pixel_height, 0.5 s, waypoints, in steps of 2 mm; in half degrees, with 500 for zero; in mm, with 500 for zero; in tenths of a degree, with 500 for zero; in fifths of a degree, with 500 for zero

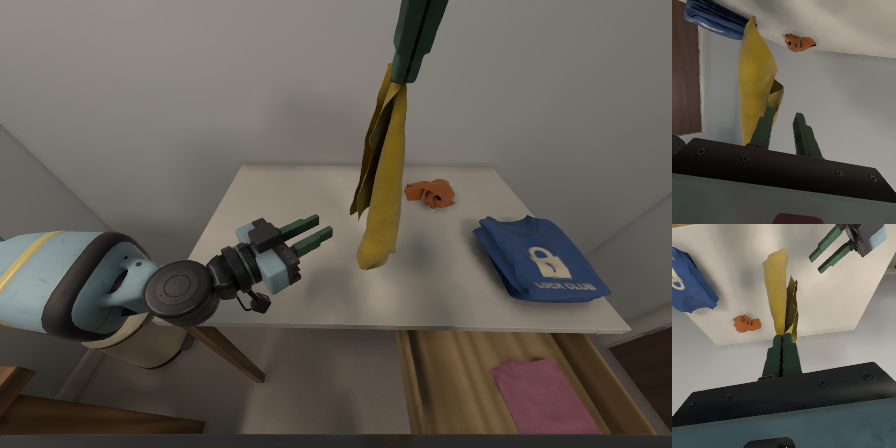R 71 52 276, 0 92 38, -100 3 -8, 2. L -30 283 266, 77 8 64, -64 2 77, 28. Base. Head 0 46. Camera 1292, 0 72 70, 100 0 0

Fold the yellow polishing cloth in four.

R405065620500500500502 L333218505500486500497 B500500500 E500500
